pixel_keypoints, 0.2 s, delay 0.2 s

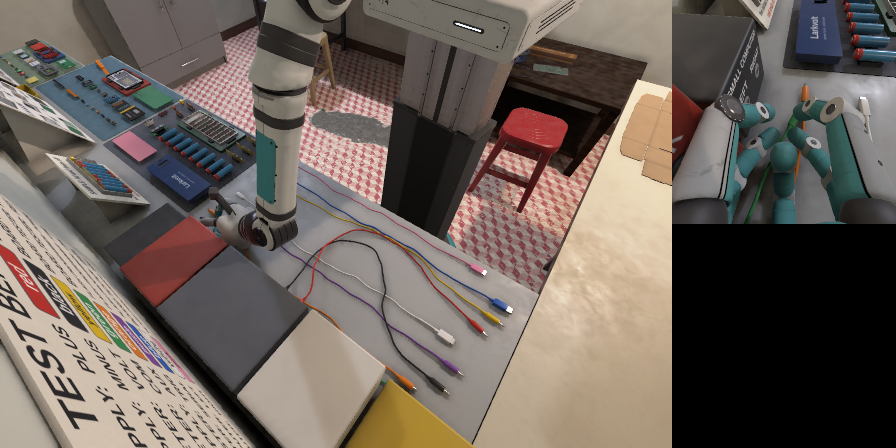R -293 4 795, -69 -2 72, 71 18 68, 25, tips 0 -29 146, 28 -9 147, 7 9 146, 12 -17 93, -12 -4 147. Base. Camera 669, -3 -60 -80

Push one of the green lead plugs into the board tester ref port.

R407510530379504532393508524t500500500i500500500m500500500r500500500l500500500 B500500500
